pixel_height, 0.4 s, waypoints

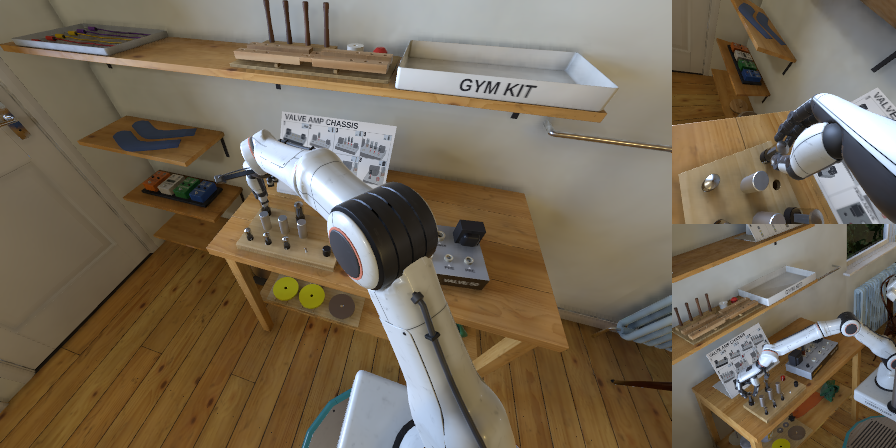R -246 576 652, -2 100 5, -41 -5 91, 24, tips 21 44 177, 34 88 178, 9 89 178, -14 57 93, -30 56 84. Base. Head 19 47. Camera 680, 0 73 68, 100 0 0

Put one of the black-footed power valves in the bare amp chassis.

R261196109500500500481t504537486i497481494m499484492r500500493l501501494 B500500500 E500500
